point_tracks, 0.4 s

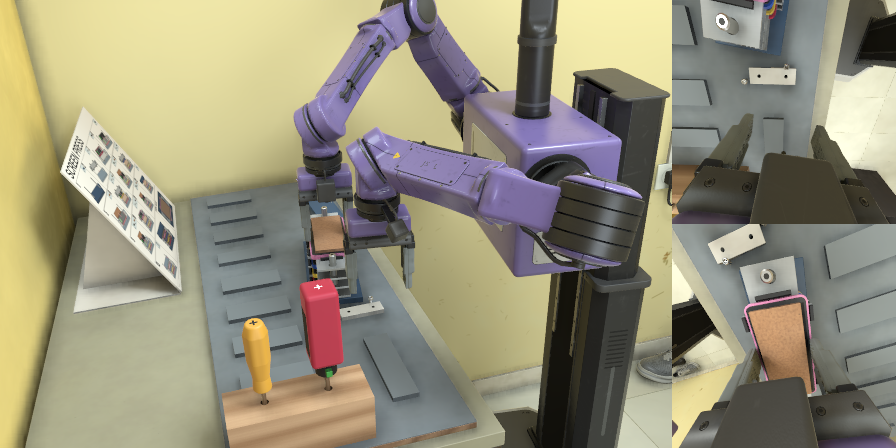R -15 12 1223, 6 89 44, -99 10 -5, 66. L 71 91 1058, 6 89 45, 99 -9 5, 77. Base. Camera 662, -6 -89 -45
0: (322.6, 169.5, 1.169)
1: (350.1, 227.4, 1.225)
2: (304.0, 231.8, 1.220)
10: (376.6, 212.2, 1.004)
11: (409.1, 276.6, 1.060)
12: (348.9, 282.5, 1.056)
base: (0.000, 0.000, 0.000)

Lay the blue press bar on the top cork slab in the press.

0: (321.9, 159.3, 1.169)
1: (349.4, 217.7, 1.225)
2: (303.3, 222.1, 1.220)
10: (376.5, 212.2, 1.004)
11: (408.9, 276.6, 1.060)
12: (348.7, 282.5, 1.055)
